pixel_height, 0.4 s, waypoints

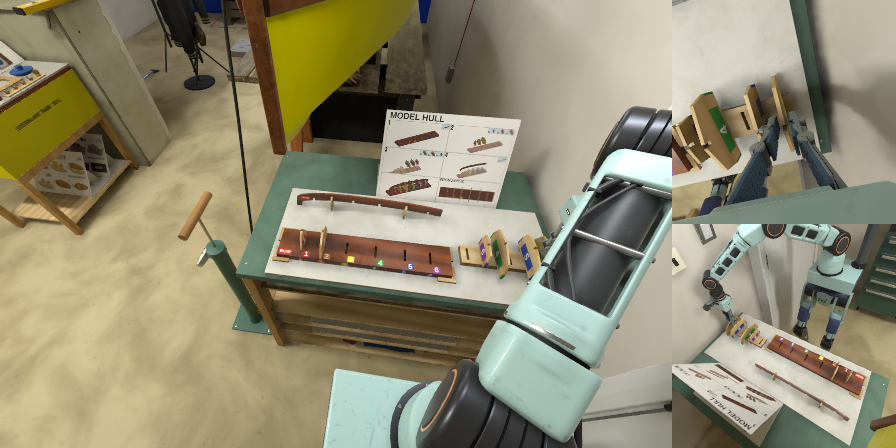R 601 674 444, 0 100 0, 99 0 -15, 18. Base. Head 9 52. Camera 772, 0 78 62, 100 0 0

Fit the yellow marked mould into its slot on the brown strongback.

R551249099500500500482 B500500500 E500500
